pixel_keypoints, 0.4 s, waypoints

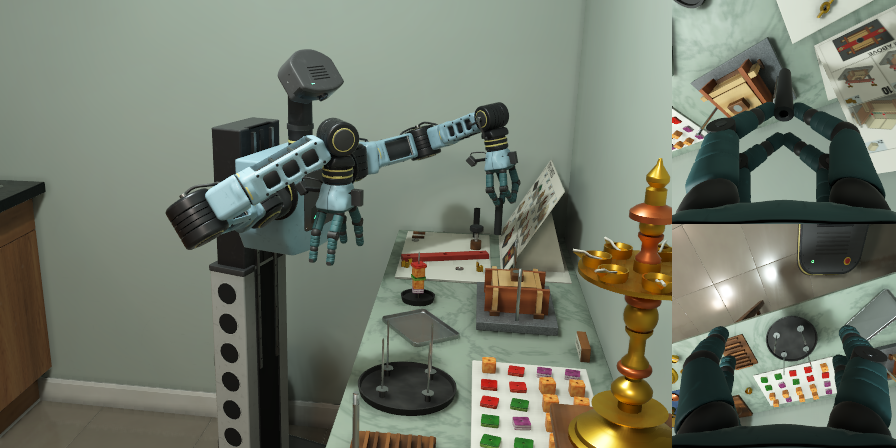R 3 46 1513, 0 96 29, 45 -26 85, 112, tips 19 -66 131, 19 66 131, -19 66 131, -19 -66 131. L 447 -65 2015, 20 97 15, 59 -24 77, 14, tips 19 15 130, 19 -15 131, -19 -6 127, -19 5 127. Base. Camera 776, 0 -96 -29

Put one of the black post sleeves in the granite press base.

R500446500485548500515520500 L671404410681476408679479413t500486494i500524489m500512493r500488493 B500500500
